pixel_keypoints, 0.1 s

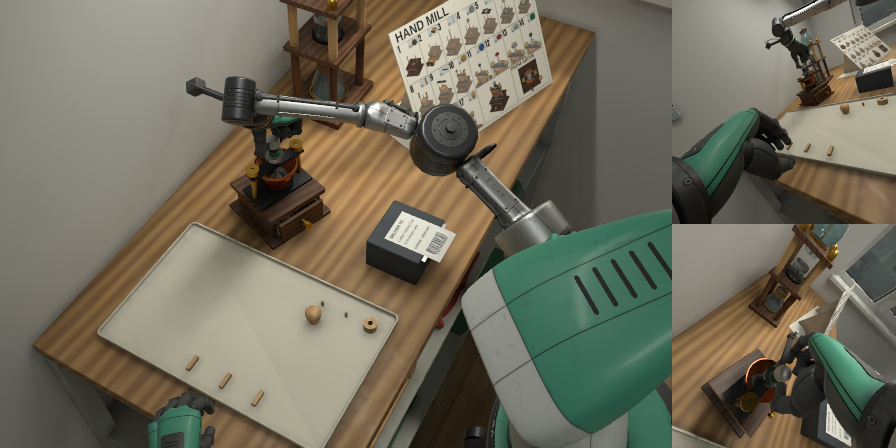R -117 -151 1351, 0 62 79, 47 -69 54, 19, tips 16 23 107, 17 71 108, 6 43 73, -10 41 63, -22 39 57. L -195 298 1092, 14 10 98, 21 97 -13, 16, tips 15 -32 124, 21 -62 125, 4 -62 125, -13 -63 122, -28 -65 109. Base. Camera 2004, -1 -63 -78

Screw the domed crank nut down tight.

R432303500435385500438367499t500501500i500500500m500500501r500500502l501500502 L344814500374812500369772500t500500500i500500500m500499500r500499500l500501500 B500500500
